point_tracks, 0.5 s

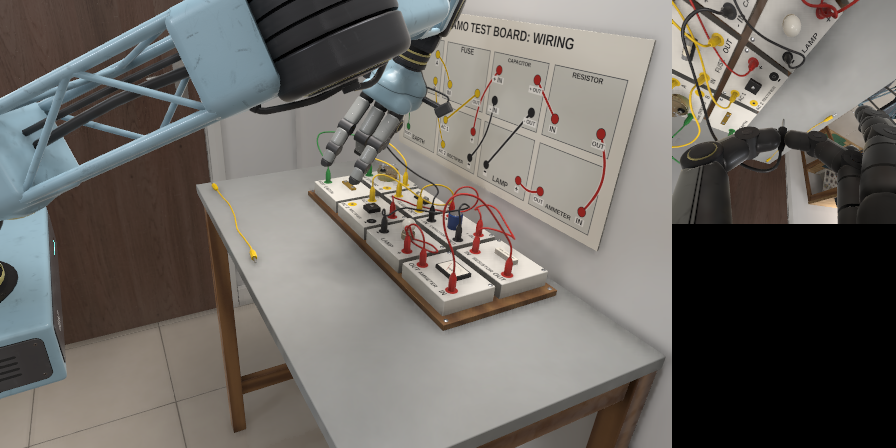R 60 -133 946, -34 77 55, -51 34 -79, 4, tips 0 -16 158, 30 96 176, 0 11 160, -30 95 177. Camera 503, 0 -89 -46
0: (393.4, 92.8, 0.881)
1: (370.5, 150.0, 0.956)
2: (364.6, 152.9, 0.937)
3: (0.000, -0.016, 0.158)
4: (0.030, 0.096, 0.176)
5: (0.000, 0.011, 0.160)
6: (-0.030, 0.095, 0.177)

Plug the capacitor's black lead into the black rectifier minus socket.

0: (384.5, 108.4, 0.872)
1: (374.8, 162.1, 0.961)
2: (365.2, 163.2, 0.954)
3: (0.000, -0.006, 0.152)
5: (0.000, -0.005, 0.150)
